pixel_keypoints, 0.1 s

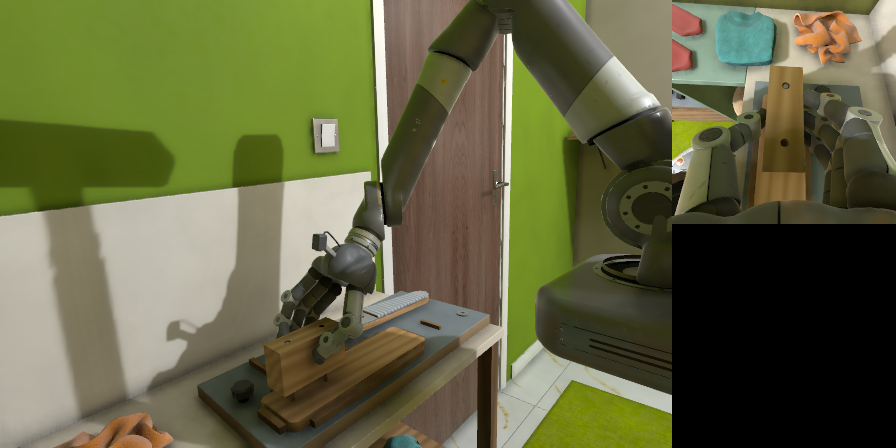R -42 190 632, -47 82 -33, -68 -10 73, 38, tips 0 -31 175, 30 30 178, 0 30 178, -30 30 178. Camera 426, -6 -98 -18

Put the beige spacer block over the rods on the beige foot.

R508592504483695514466682497t500521493i500488497m500489497r500489497
